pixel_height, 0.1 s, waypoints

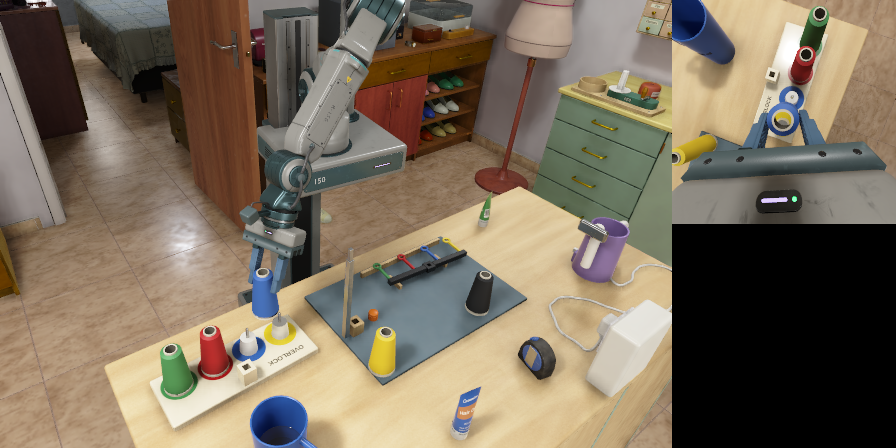R -119 659 729, -20 91 -35, -87 0 50, 43. Base. Camera 839, 2 58 82, 100 -3 0

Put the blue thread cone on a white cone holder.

R246289179499509500495 B500500500
